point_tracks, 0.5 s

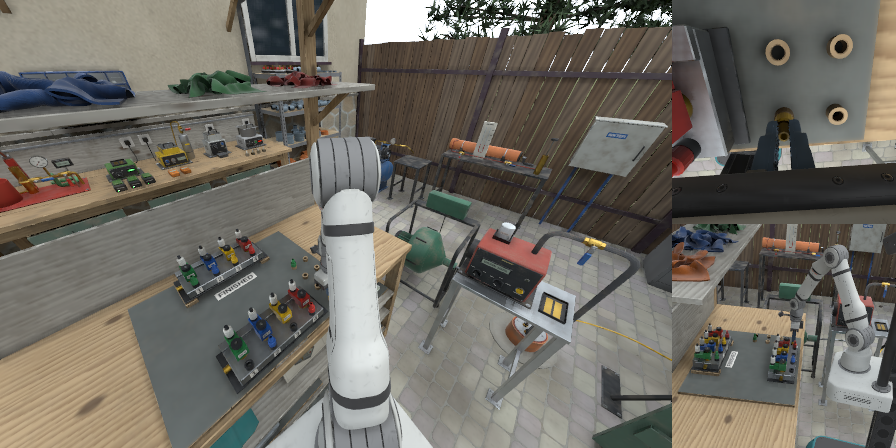R -17 241 810, 0 81 59, 69 -42 59, 10. Base. Camera 728, 0 -81 -58
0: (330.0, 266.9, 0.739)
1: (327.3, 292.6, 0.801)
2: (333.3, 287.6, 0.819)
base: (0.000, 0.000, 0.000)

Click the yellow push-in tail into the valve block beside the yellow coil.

0: (328.1, 257.3, 0.705)
1: (326.5, 284.0, 0.770)
2: (330.7, 280.6, 0.782)
